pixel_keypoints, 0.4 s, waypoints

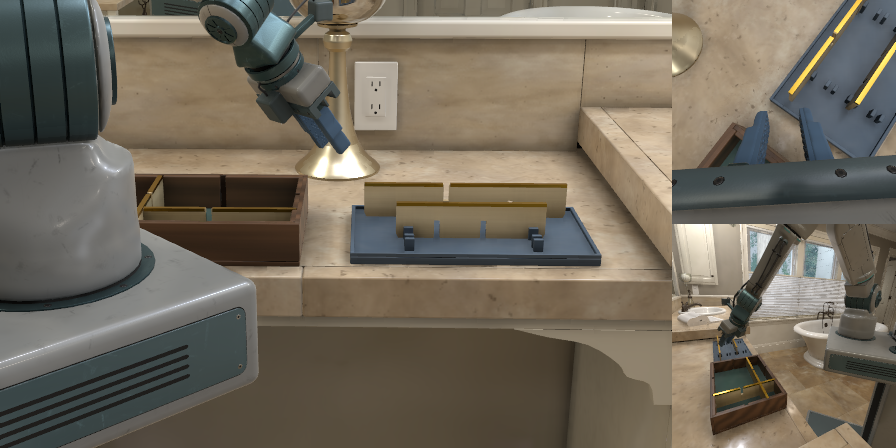R -7 -108 1312, 48 63 61, 62 25 -74, 29. Base. Camera 463, 0 -94 -34

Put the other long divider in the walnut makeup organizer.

R533258530584355510595368503 B500500500
